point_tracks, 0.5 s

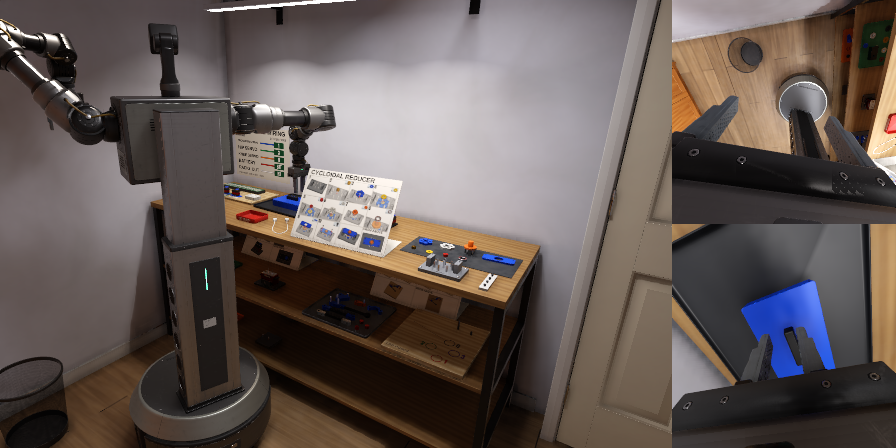R -184 -170 2164, -2 95 33, -69 22 -69, 32. L -995 -367 1623, -2 95 32, 82 -17 54, 110. Base. Camera 639, 2 -95 -32
0: (298.0, 165.4, 2.125)
1: (302.0, 188.2, 2.182)
2: (294.3, 190.0, 2.146)
10: (64.1, 91.7, 1.585)
11: (89.4, 124.4, 1.659)
12: (49.3, 125.8, 1.588)
base: (0.000, 0.000, 0.000)

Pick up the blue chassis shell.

0: (291.2, 164.4, 2.143)
1: (294.7, 186.9, 2.203)
2: (288.0, 188.9, 2.163)
10: (64.1, 91.6, 1.584)
11: (89.5, 124.3, 1.658)
12: (49.4, 125.8, 1.588)
